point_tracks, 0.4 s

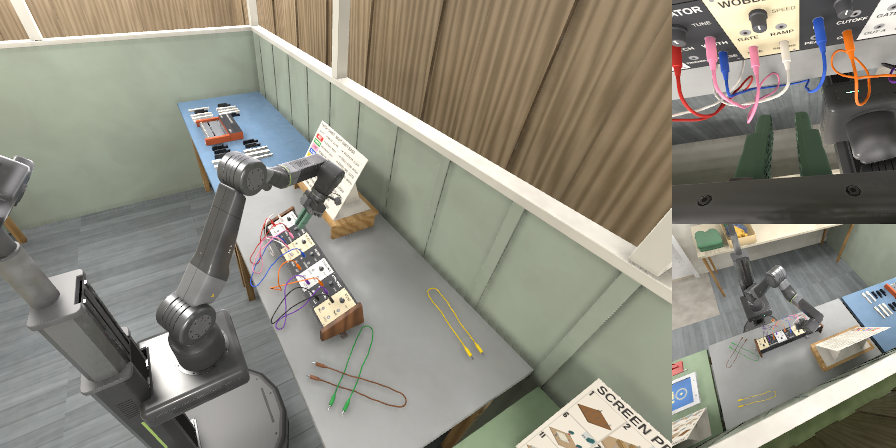R -137 0 1241, -55 79 29, 42 56 -71, 18. Base. Camera 1012, 2 -76 -65
0: (315.5, 197.2, 1.206)
1: (297.0, 220.1, 1.254)
2: (300.4, 225.7, 1.227)
base: (0.000, 0.000, 0.000)

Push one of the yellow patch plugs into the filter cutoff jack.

0: (333.5, 197.8, 1.137)
1: (318.6, 224.2, 1.198)
2: (321.3, 230.6, 1.153)
